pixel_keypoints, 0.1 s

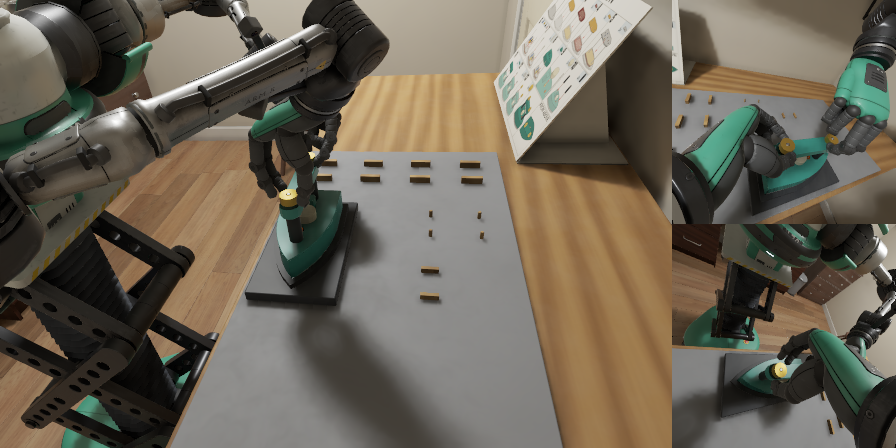R -60 -42 563, 10 79 60, -75 -34 57, 33, tips 15 23 124, 24 71 125, 6 71 126, -10 40 66, -22 39 60. L -41 -95 652, -10 95 -29, -98 -3 20, 9, tips 17 -29 123, 16 -62 124, 7 -45 63, -10 -43 56, -22 -42 51. Base. Camera 442, -9 -80 -60

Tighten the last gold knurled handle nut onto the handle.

R436315502469460499438441503t500500500i500500500r500500500l500500500 L481304506466408506479408509t500480493i502516494m500500501r500500500l501500501 B500500500
